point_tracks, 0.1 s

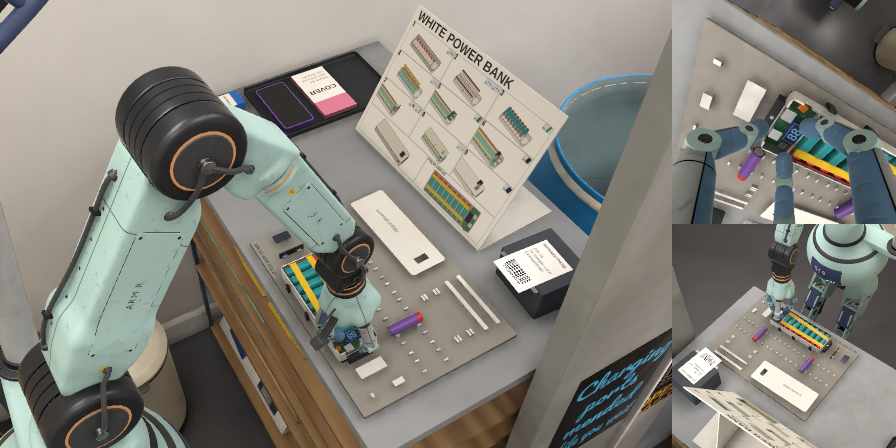R 32 180 1192, 11 62 78, -50 -64 58, 36, tips 0 -26 146, 23 13 147, -22 13 147. Base. Camera 1062, 0 -67 -74
0: (347.4, 292.9, 1.098)
1: (363.3, 344.9, 1.175)
2: (345.9, 320.3, 1.208)
3: (0.000, -0.026, 0.146)
4: (0.023, 0.013, 0.147)
5: (-0.022, 0.013, 0.147)
base: (0.000, 0.000, 0.000)

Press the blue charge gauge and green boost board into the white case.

0: (347.4, 292.8, 1.098)
1: (363.2, 344.8, 1.175)
2: (345.9, 320.2, 1.207)
3: (0.000, -0.026, 0.147)
4: (0.022, 0.013, 0.147)
